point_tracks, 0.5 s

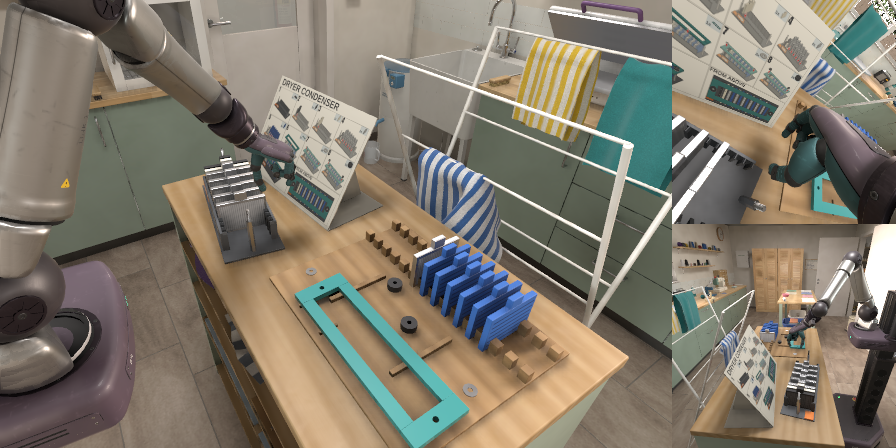R -135 -91 934, -1 81 59, 92 -23 33, 29, tips 15 16 124, 15 77 125, 6 43 73, -10 41 62, -22 39 56. Base. Camera 639, 0 -81 -59
0: (270.8, 132.6, 0.864)
1: (264.5, 184.6, 0.926)
2: (285.4, 180.3, 0.943)
3: (0.015, 0.016, 0.124)
4: (0.015, 0.077, 0.125)
5: (0.006, 0.043, 0.073)
6: (-0.010, 0.041, 0.062)
7: (-0.022, 0.039, 0.056)
base: (0.000, 0.000, 0.000)

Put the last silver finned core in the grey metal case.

0: (334.5, 144.8, 0.821)
1: (323.8, 198.9, 0.882)
2: (344.2, 193.5, 0.900)
5: (0.006, 0.043, 0.074)
6: (-0.010, 0.041, 0.066)
7: (-0.022, 0.039, 0.059)
